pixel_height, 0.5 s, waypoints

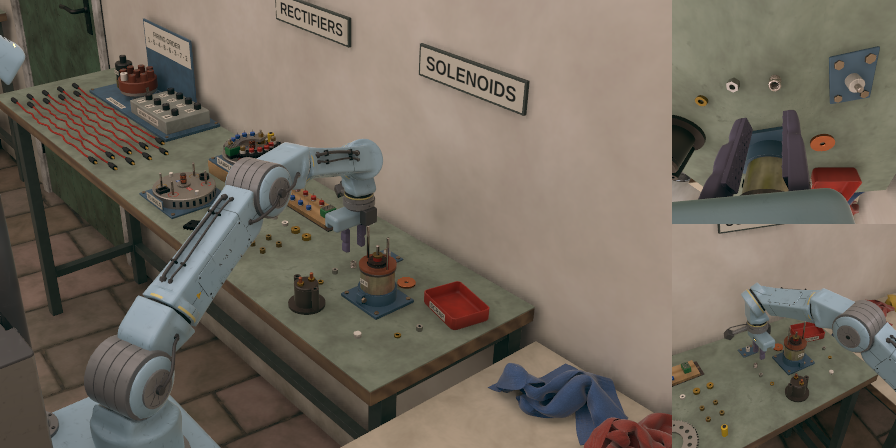R 40 1011 1763, 0 100 0, 79 0 61, 30. Camera 1080, 0 48 88, 100 1 0

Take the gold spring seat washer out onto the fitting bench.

R375206195500500500500
